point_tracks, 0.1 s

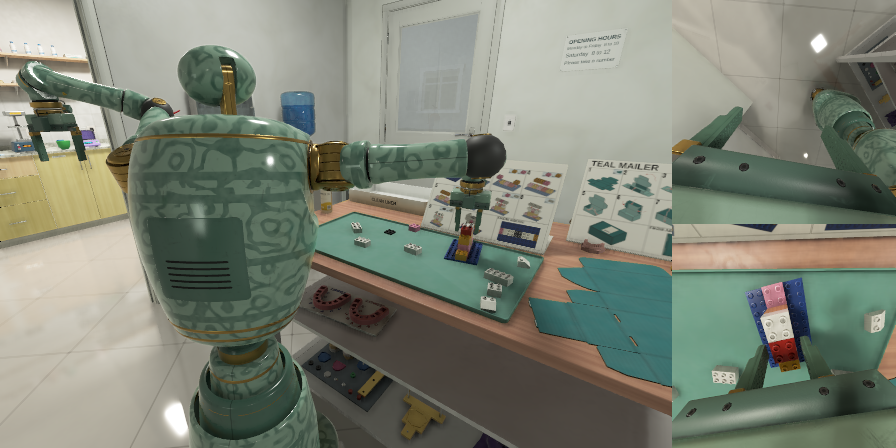R 412 14 997, 3 94 35, 88 14 -46, 45. L -810 -199 939, 2 94 34, 100 0 -7, 110. Base. Camera 453, -2 -94 -34
0: (470.2, 190.3, 0.956)
1: (455.0, 225.9, 1.012)
2: (477.1, 229.0, 0.982)
10: (48.4, 113.2, 0.898)
11: (82.4, 155.7, 0.934)
12: (41.4, 156.2, 0.944)
base: (0.000, 0.000, 0.000)

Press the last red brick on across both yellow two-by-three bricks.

0: (470.3, 189.9, 0.955)
1: (454.6, 225.5, 1.012)
2: (477.6, 228.7, 0.981)
10: (48.1, 113.0, 0.898)
11: (82.2, 155.6, 0.934)
12: (41.2, 156.1, 0.943)
